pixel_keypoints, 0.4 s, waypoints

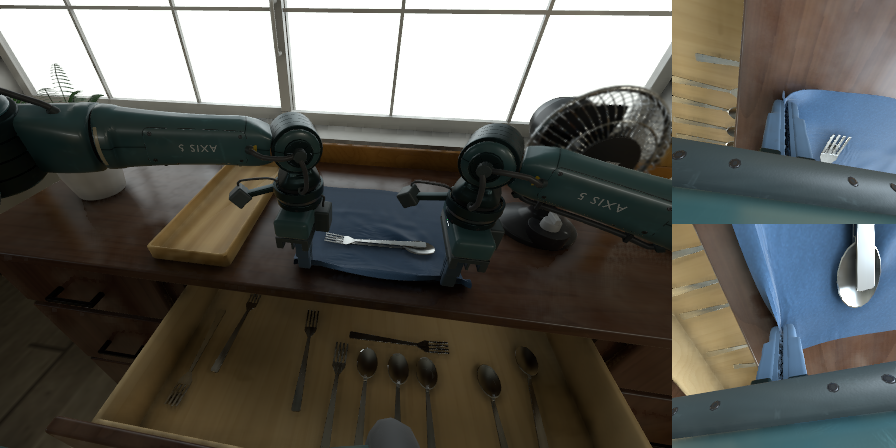R 179 84 471, 0 78 63, 17 -62 77, 2. L -52 59 502, 0 78 63, 16 -62 77, 2. Base. Camera 538, 0 -78 -62

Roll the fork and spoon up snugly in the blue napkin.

R645542332620647351617623366 L448510343459591373454613359 B500500500
